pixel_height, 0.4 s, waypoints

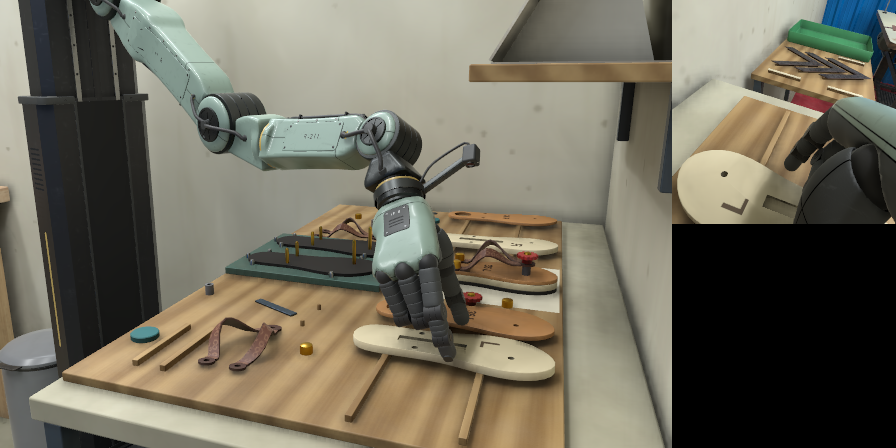R 136 292 645, 39 91 -14, -34 0 -94, 53, tips 19 7 149, 19 105 150, 8 53 90, -13 48 80. Base. Camera 343, 0 25 97, 100 0 0

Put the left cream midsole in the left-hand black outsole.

R451339035500500499495t500504500i500495500m500500500r500500500 B500500500
